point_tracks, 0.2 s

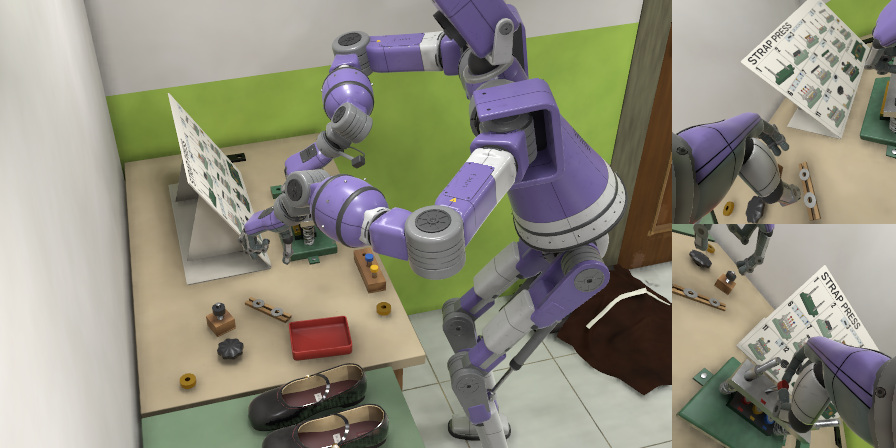R -78 -66 1829, -7 63 77, -97 14 -20, 3, tips 18 33 106, 19 58 108, 7 44 63, -10 42 56. L -134 62 1629, 4 80 60, 93 19 -31, 53, tips 15 -13 124, 24 -80 125, 6 -81 125, -10 -41 66. Base. Camera 1155, -3 -80 -59
0: (303.0, 157.5, 1.736)
1: (305.8, 193.4, 1.831)
2: (296.2, 194.7, 1.827)
3: (0.018, 0.033, 0.106)
4: (0.019, 0.058, 0.108)
5: (0.007, 0.044, 0.063)
6: (-0.010, 0.042, 0.056)
10: (264.2, 205.6, 1.558)
11: (285.7, 257.3, 1.618)
12: (253.4, 250.0, 1.641)
13: (0.015, -0.013, 0.124)
14: (0.024, -0.080, 0.125)
15: (0.006, -0.081, 0.125)
16: (-0.010, -0.041, 0.066)
base: (0.000, 0.000, 0.000)

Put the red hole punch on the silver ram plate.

0: (303.3, 162.2, 1.743)
1: (305.6, 197.8, 1.838)
2: (297.1, 198.9, 1.834)
3: (0.019, 0.040, 0.103)
4: (0.020, 0.049, 0.104)
10: (264.2, 205.6, 1.558)
11: (285.8, 257.2, 1.618)
12: (253.4, 250.0, 1.641)
14: (0.024, -0.081, 0.125)
